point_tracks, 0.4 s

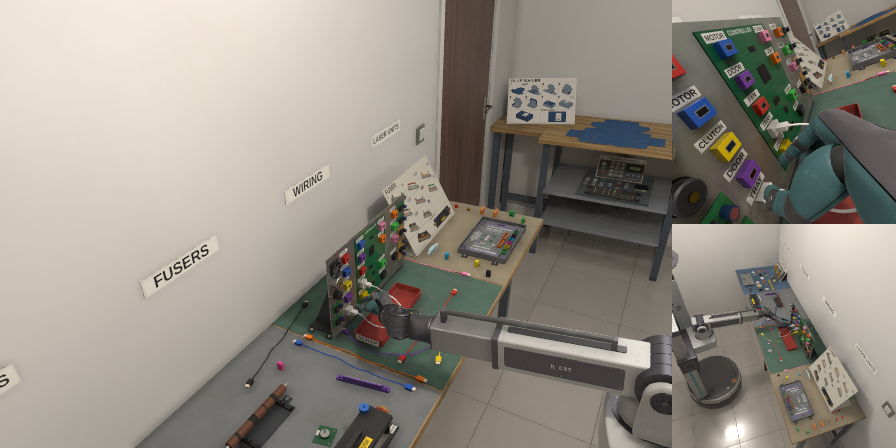R 84 249 1633, -73 17 67, 55 -43 71, 11, tips 15 26 122, 15 69 123, 6 36 87, -8 31 78, -18 32 70. Base. Camera 1964, -6 -88 -47
0: (391.8, 298.7, 1.553)
1: (359.0, 304.3, 1.622)
2: (364.1, 298.9, 1.644)
3: (0.015, 0.026, 0.122)
4: (0.015, 0.069, 0.123)
5: (0.006, 0.036, 0.087)
6: (-0.008, 0.031, 0.078)
7: (-0.018, 0.032, 0.070)
base: (0.000, 0.000, 0.000)

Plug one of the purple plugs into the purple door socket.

0: (384.4, 295.8, 1.536)
1: (356.5, 308.9, 1.611)
2: (361.1, 303.8, 1.631)
3: (0.015, 0.029, 0.122)
4: (0.015, 0.067, 0.123)
5: (0.006, 0.037, 0.087)
7: (-0.017, 0.032, 0.070)
